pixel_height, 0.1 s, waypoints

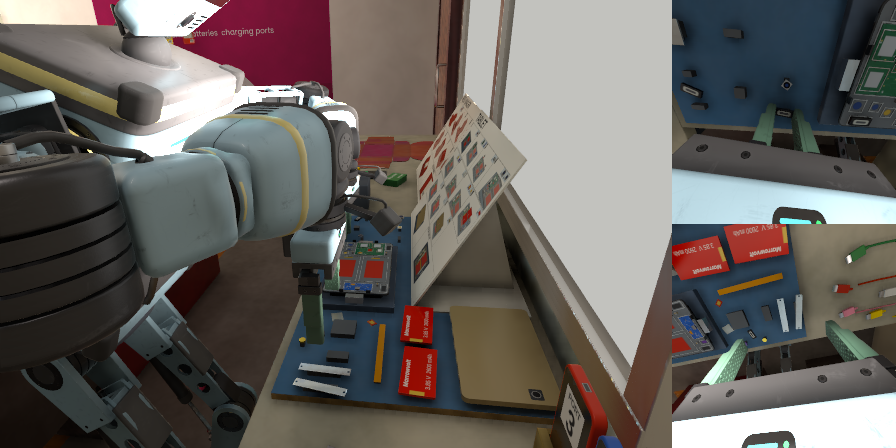R -29 327 480, 0 100 0, -16 0 -99, 110. L 2 426 927, 0 100 0, -30 0 -95, 24. Base. Camera 460, -2 40 92, 100 4 0

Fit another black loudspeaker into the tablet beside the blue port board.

R323305132500499499500 L343229038500500500492 B500501500
